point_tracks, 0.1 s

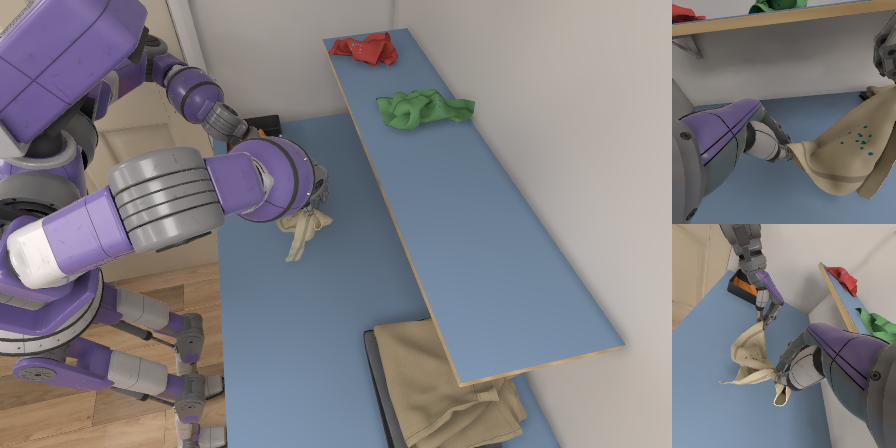R -55 -34 924, 6 65 76, 9 -76 64, 0, tips 16 41 124, 22 54 121, 4 58 126, -13 71 122. L -114 -99 1095, 26 87 41, -89 38 -25, 0, tips 15 -41 126, 23 -51 126, 4 -50 126, -13 -47 122. Base. Camera 1700, -3 -65 -76
0: (302.9, 164.4, 0.833)
1: (308.6, 210.3, 0.917)
2: (309.8, 203.4, 0.930)
3: (0.016, 0.041, 0.124)
4: (0.022, 0.054, 0.121)
5: (0.004, 0.058, 0.126)
6: (-0.013, 0.071, 0.122)
10: (274.6, 138.1, 1.045)
11: (285.9, 185.1, 1.092)
12: (293.1, 182.2, 1.098)
13: (0.015, -0.041, 0.126)
14: (0.023, -0.051, 0.126)
15: (0.004, -0.050, 0.126)
16: (-0.013, -0.047, 0.122)
base: (0.000, 0.000, 0.000)

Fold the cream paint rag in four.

0: (303.1, 173.6, 0.841)
1: (309.4, 218.5, 0.925)
2: (310.4, 211.6, 0.938)
3: (0.021, 0.058, 0.117)
4: (0.020, 0.040, 0.114)
5: (0.004, 0.057, 0.125)
10: (277.3, 129.4, 1.020)
11: (285.3, 177.0, 1.076)
12: (293.0, 174.7, 1.080)
13: (0.016, -0.062, 0.118)
14: (0.020, -0.040, 0.121)
15: (0.004, -0.043, 0.123)
